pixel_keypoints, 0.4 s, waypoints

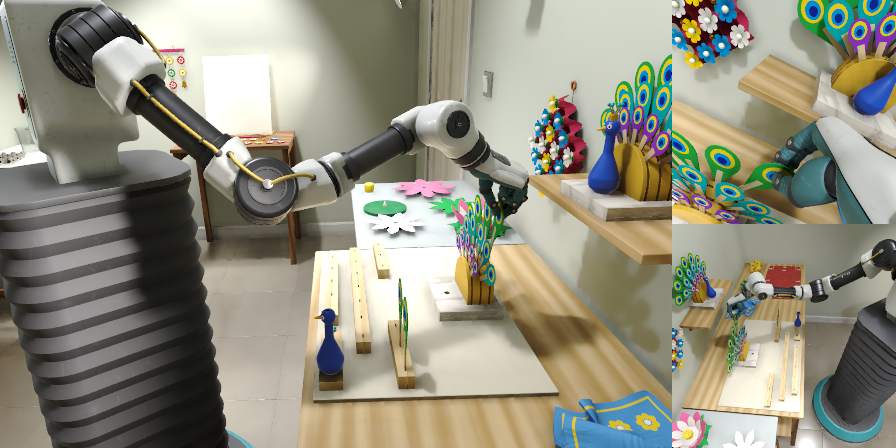R 309 -28 910, 14 80 58, 99 -13 -6, 0, tips 15 41 124, 24 52 125, 7 52 125, -10 42 56, -22 41 51. Base. Camera 1332, -4 -94 -35

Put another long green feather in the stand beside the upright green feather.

R664405514654489513667487513t502515494i498492497m499493496r500500500l501499501 B500500500
